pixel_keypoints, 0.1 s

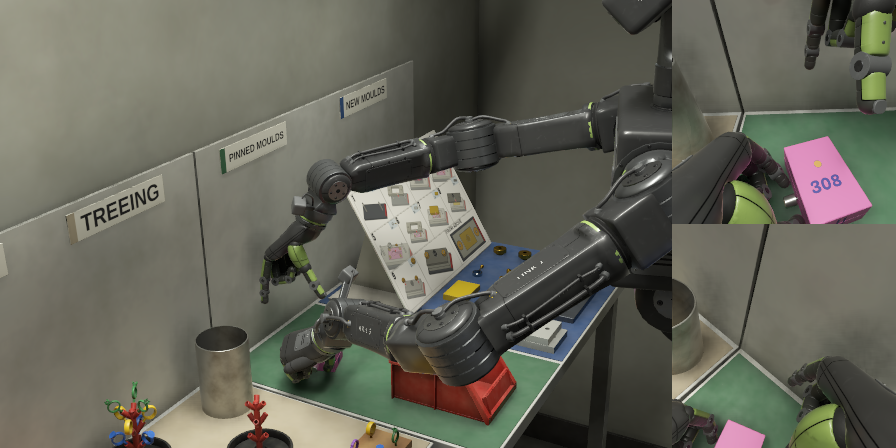R -80 130 1651, 17 98 11, -91 11 40, 70, tips 15 -11 123, 15 105 124, 7 44 74, -10 40 66, -22 39 60. L -39 255 1619, 21 60 77, 97 0 -26, 17, tips 16 -24 124, 15 -69 125, 6 -43 74, -10 -40 66, -22 -39 60. Base. Camera 847, -4 -93 -37

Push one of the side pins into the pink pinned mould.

R444509500479602499433608501t500500500i500501500m500500500r500500500l501500499 L461662500488713500465712501t500499501i499496501m500500499r500500500l500500500 B500500500
